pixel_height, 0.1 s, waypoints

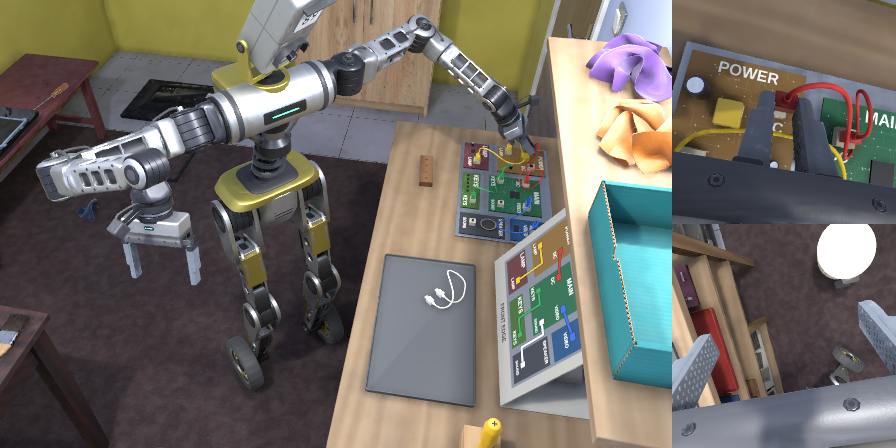R -319 826 703, 2 95 -31, -97 9 22, 110. L 584 1076 1408, 64 76 -13, -19 -1 -98, 16. Base. Camera 1167, 0 70 71, 100 0 0

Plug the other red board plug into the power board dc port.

R164273341501500500500 L531151080501501497484 B500500500
